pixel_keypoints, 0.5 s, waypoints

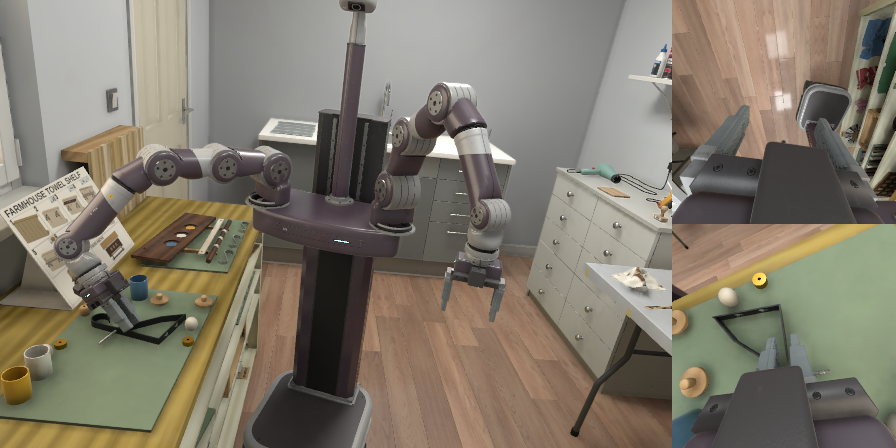R -495 236 1150, 54 83 15, -26 33 -91, 20. L 293 188 1062, -10 93 37, -96 -19 22, 94. Base. Camera 739, 10 -93 -37

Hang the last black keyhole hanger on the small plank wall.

R264597506300650506289663507 L641552500 B500500500
